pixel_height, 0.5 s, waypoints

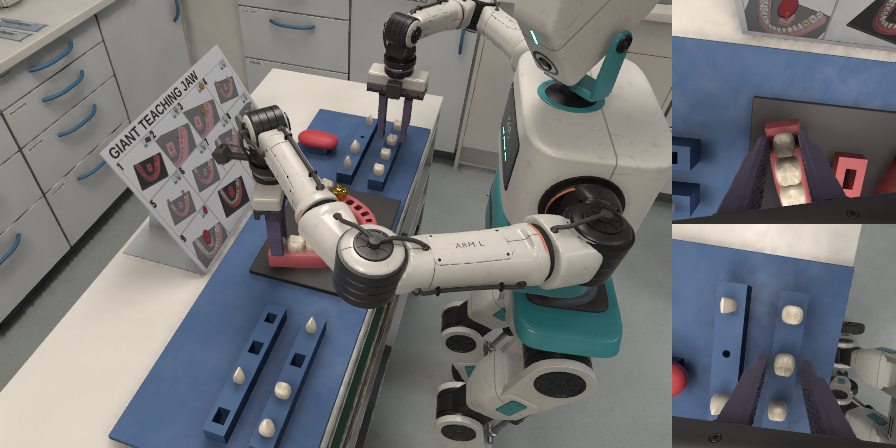R 138 731 1045, 0 100 0, 95 0 -32, 41. L -107 727 686, 0 100 0, 6 0 100, 35. Base. Camera 799, 0 70 71, 100 0 0

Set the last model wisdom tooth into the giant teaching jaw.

R391137057500500500500 L276237115500483500503 B500500500
